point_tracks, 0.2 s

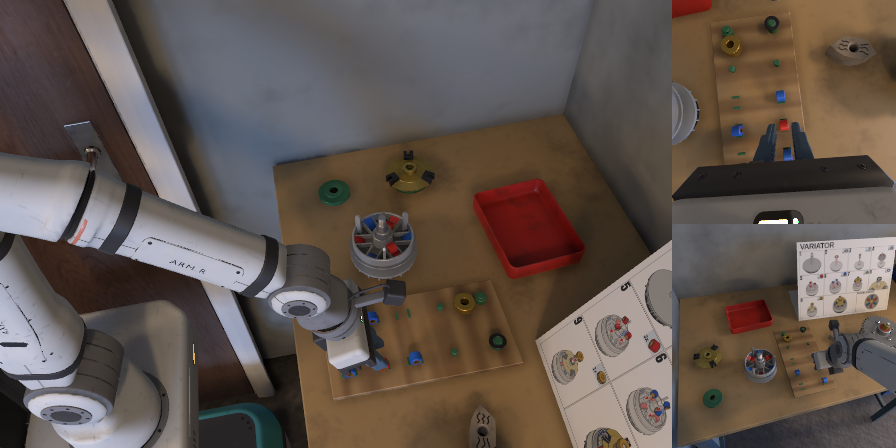R 58 184 840, 45 53 72, 12 77 -63, 21. Camera 829, -9 -62 -78
0: (338.4, 317.2, 0.753)
1: (373.3, 339.0, 0.853)
2: (378.0, 365.0, 0.827)

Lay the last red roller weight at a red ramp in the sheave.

0: (339.8, 323.9, 0.767)
1: (373.6, 343.8, 0.868)
2: (378.6, 371.8, 0.840)
